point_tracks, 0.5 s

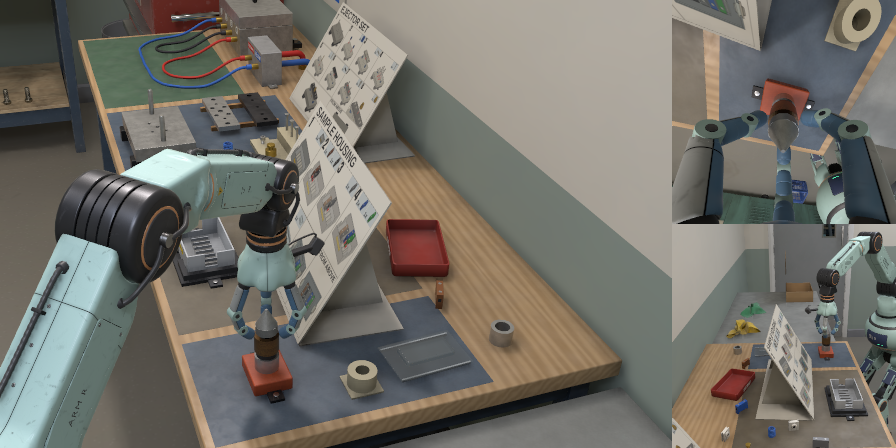R -108 156 1327, -4 86 51, 9 51 -85, 45, tips 0 -30 146, 26 15 147, -27 15 147. Base. Camera 1784, 3 -86 -52
0: (265.6, 258.4, 1.266)
1: (265.3, 310.2, 1.355)
2: (266.2, 335.7, 1.300)
3: (0.000, -0.030, 0.146)
4: (0.026, 0.015, 0.147)
5: (-0.027, 0.015, 0.147)
base: (0.000, 0.000, 0.000)

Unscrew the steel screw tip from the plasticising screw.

0: (265.7, 258.4, 1.266)
1: (265.5, 312.2, 1.350)
2: (266.2, 333.5, 1.304)
3: (0.000, -0.024, 0.147)
4: (0.020, 0.012, 0.147)
5: (-0.021, 0.012, 0.147)
